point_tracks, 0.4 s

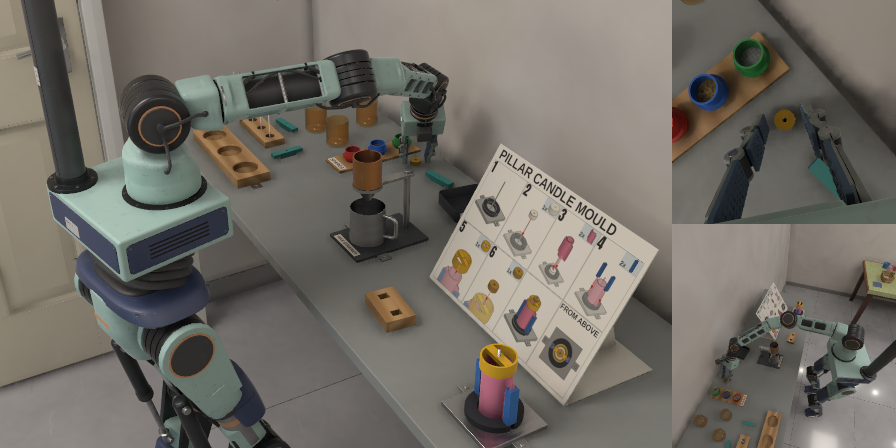R 194 -167 2244, -2 49 87, 100 -5 5, 44. Base. Camera 1078, -2 -85 -53
0: (420.2, 124.8, 2.139)
1: (402.2, 154.2, 2.242)
2: (428.5, 152.9, 2.246)
base: (0.000, 0.000, 0.000)

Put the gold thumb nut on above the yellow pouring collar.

0: (419.9, 126.1, 2.143)
1: (402.1, 155.3, 2.246)
2: (428.4, 154.0, 2.249)
